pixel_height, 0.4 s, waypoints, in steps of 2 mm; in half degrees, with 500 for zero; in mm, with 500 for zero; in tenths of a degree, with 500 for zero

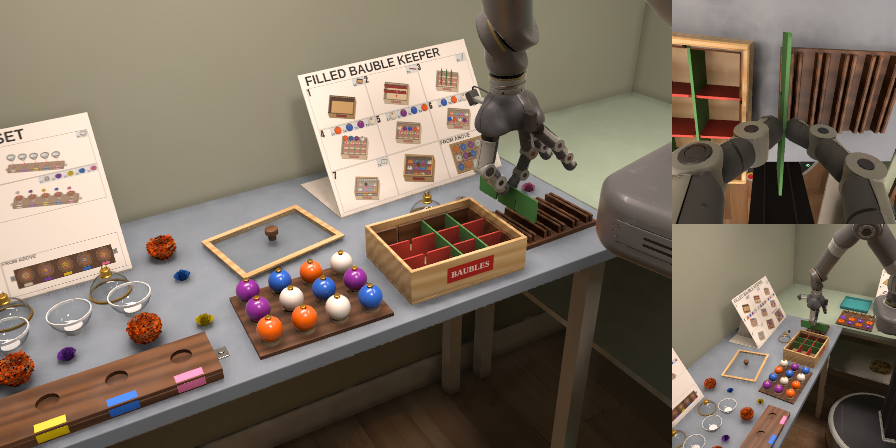R 274 537 1070, 7 100 5, 89 -9 44, 0, tips 0 -13 176, 30 115 165, 0 10 178, -30 116 163. Base. Camera 1455, -3 49 87, 100 7 0

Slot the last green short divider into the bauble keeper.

R467179474500500498500t500503499i500497503m500495498r500494504 B500500500
